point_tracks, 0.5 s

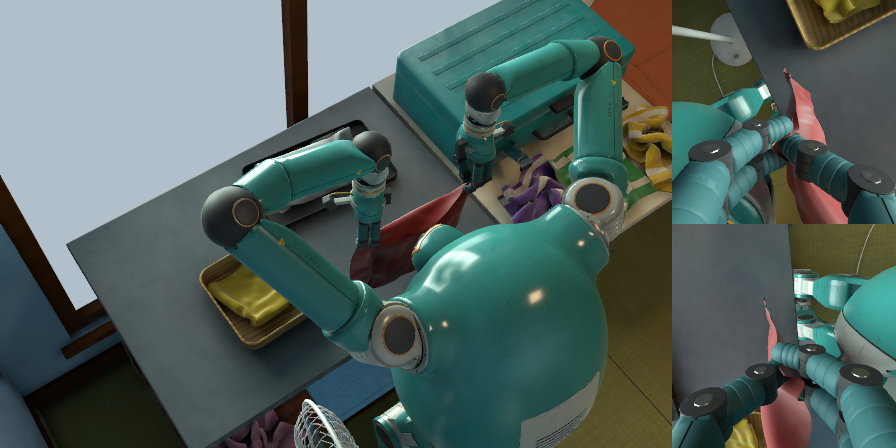R 266 -83 1673, -1 66 76, 52 65 -56, 0, tips 0 -2 145, 12 0 145, -12 5 148. L 57 27 1606, -1 64 77, -11 -76 64, 0, tips 0 5 144, 12 -2 148, -12 -4 146. Base. Camera 2466, 2 -52 -85
0: (475.5, 138.0, 1.583)
1: (464.5, 178.7, 1.679)
2: (470.5, 184.8, 1.668)
3: (0.000, -0.002, 0.145)
4: (0.012, 0.000, 0.145)
5: (-0.012, 0.005, 0.148)
10: (367.0, 195.5, 1.514)
11: (363.7, 233.0, 1.612)
12: (365.1, 241.0, 1.599)
13: (0.000, 0.005, 0.144)
14: (0.012, -0.002, 0.148)
15: (-0.012, -0.004, 0.146)
base: (0.000, 0.000, 0.000)

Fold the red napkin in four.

0: (470.7, 137.8, 1.607)
1: (459.6, 177.6, 1.703)
2: (465.5, 183.7, 1.692)
3: (0.000, 0.023, 0.129)
4: (0.012, -0.016, 0.136)
5: (-0.012, -0.019, 0.135)
10: (362.5, 196.2, 1.539)
11: (359.6, 231.4, 1.640)
12: (360.9, 239.5, 1.627)
13: (0.000, -0.019, 0.130)
14: (0.012, 0.021, 0.135)
15: (-0.012, 0.017, 0.136)
